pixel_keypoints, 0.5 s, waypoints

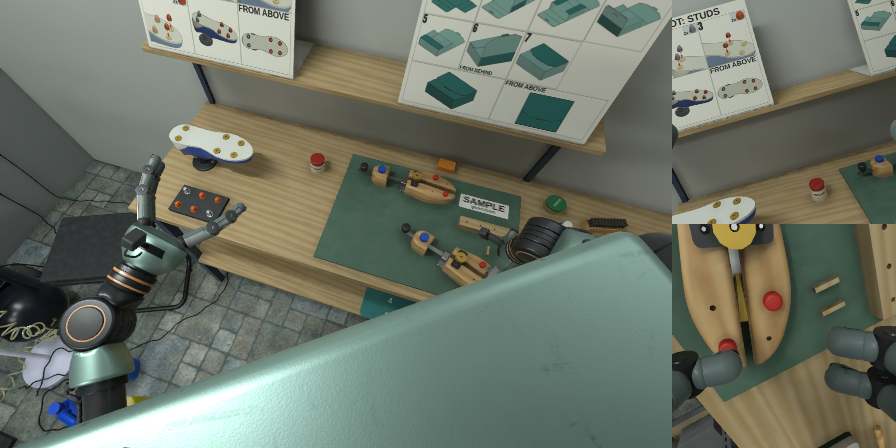R 398 90 787, 16 24 96, 58 -81 11, 44, tips 0 -31 129, 12 30 130, -12 30 130. L -229 -58 523, 43 -84 33, 87 48 9, 126, tips 0 75 145, 12 -74 147, -12 -74 147. Base. Camera 863, 0 -47 -88

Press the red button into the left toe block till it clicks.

done
